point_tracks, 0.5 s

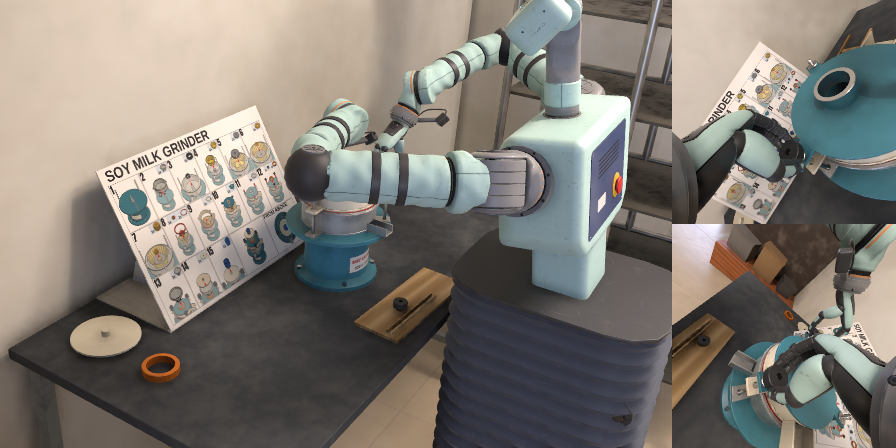R 115 -116 1784, -4 88 46, -75 28 -60, 21, tips 9 21 104, 21 55 105, 5 54 105. L -46 -83 1704, -5 89 45, 67 37 -65, 23, tips 16 -21 104, 20 -58 105, 4 -56 105. Base. Camera 978, 5 -89 -46
0: (390.2, 120.8, 1.728)
1: (392.8, 169.0, 1.797)
2: (379.7, 173.5, 1.772)
3: (0.009, 0.021, 0.104)
4: (0.021, 0.055, 0.105)
5: (0.005, 0.054, 0.105)
10: (315.8, 131.6, 1.650)
11: (320.2, 187.6, 1.690)
12: (307.1, 180.9, 1.718)
13: (0.016, -0.021, 0.104)
14: (0.020, -0.058, 0.105)
15: (0.004, -0.056, 0.105)
base: (0.000, 0.000, 0.000)

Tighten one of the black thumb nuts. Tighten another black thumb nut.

0: (390.7, 120.6, 1.729)
1: (391.9, 170.5, 1.788)
2: (381.3, 171.7, 1.780)
3: (0.022, 0.044, 0.096)
4: (0.018, 0.043, 0.101)
5: (0.005, 0.044, 0.100)
10: (316.3, 131.1, 1.650)
11: (318.4, 186.0, 1.696)
12: (309.9, 181.6, 1.714)
13: (0.010, -0.043, 0.096)
14: (0.019, -0.044, 0.101)
15: (0.005, -0.048, 0.101)
